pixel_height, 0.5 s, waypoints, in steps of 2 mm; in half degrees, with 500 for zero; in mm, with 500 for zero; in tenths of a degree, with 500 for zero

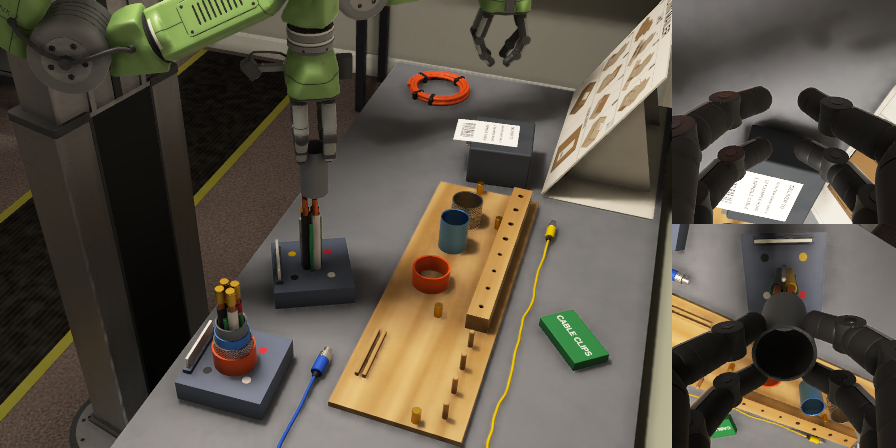R -32 580 934, 0 100 0, -12 0 99, 21, tips 18 -18 147, 18 19 146, -18 19 147, -18 -19 146. L 310 668 1409, 0 100 -1, 100 0 3, 15, tips 18 16 147, 18 -15 147, -18 -15 147, -18 15 147. Base. Camera 1626, 0 61 79, 100 0 0

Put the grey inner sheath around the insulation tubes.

R307160512500500500485t500504499i500494499m500493498r500506498 L496054479501499500501t500501499i500500500m500500500r500500500 B500501500
